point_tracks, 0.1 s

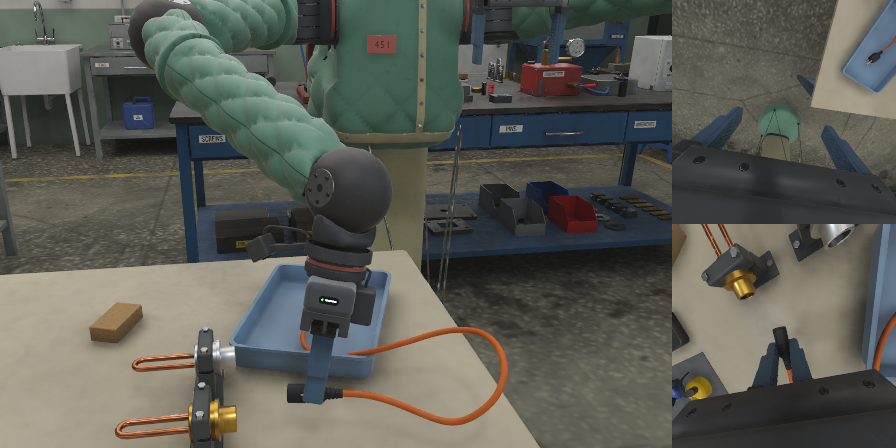R -22 170 655, -17 98 11, 5 -11 99, 17. L 279 -261 971, 0 94 35, -100 3 -8, 110. Camera 1299, 0 -94 -35
0: (333.4, 274.4, 0.642)
1: (313.0, 391.9, 0.637)
2: (315.8, 379.1, 0.674)
10: (522.6, -28.1, 0.929)
11: (473.5, 55.3, 0.966)
12: (554.9, 54.6, 0.976)

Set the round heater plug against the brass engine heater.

0: (315.8, 281.4, 0.645)
1: (298.0, 399.5, 0.633)
2: (299.0, 394.5, 0.653)
10: (522.5, -28.0, 0.929)
11: (473.4, 55.5, 0.966)
12: (554.8, 54.8, 0.976)
